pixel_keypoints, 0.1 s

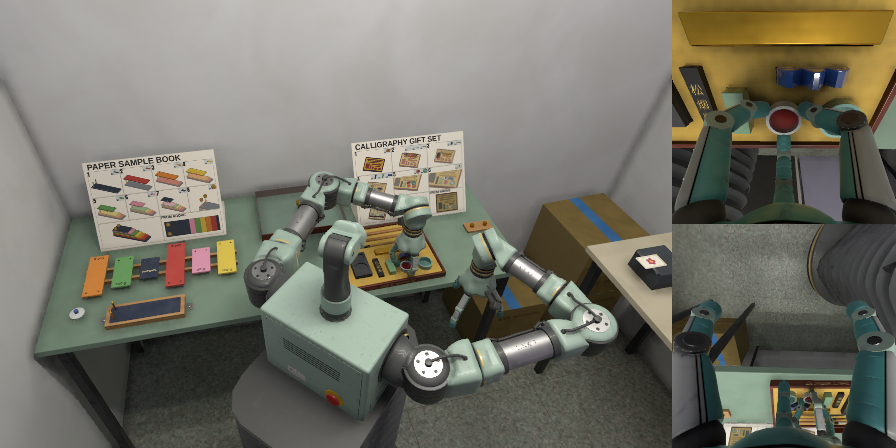R 374 231 1314, -1 74 67, -96 -18 19, 142, tips 0 -82 147, 71 41 147, -71 41 147. L 231 133 1535, -2 74 68, 72 -46 52, 37, tips 0 26 147, 23 -13 147, -23 -14 146. Base. Camera 1159, 1 -74 -67

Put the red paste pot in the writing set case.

R641579500 L574520500576552501562567498t500502500i501499500m499499500 B500500500
